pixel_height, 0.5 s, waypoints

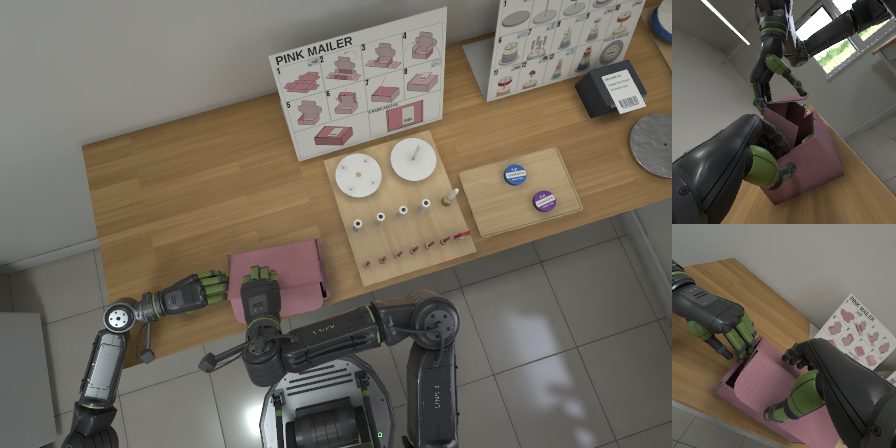R -170 898 40, -3 100 7, -27 -8 96, 77, tips 14 3 126, 21 94 126, 4 96 126, -13 96 122, -27 94 107. L -263 974 53, 66 72 21, -69 69 -20, 16, tips 15 -31 124, 20 -62 125, 4 -63 126, -12 -62 121, -28 -64 109. Base. Camera 1050, 0 97 22, 100 0 0

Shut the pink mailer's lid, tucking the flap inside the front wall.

R259296138541501511497t501502500i500497501m500498500r500499500l500499500 L227294064498500502485t500500501i501501500m500514495r500499500l500499500 B500500500
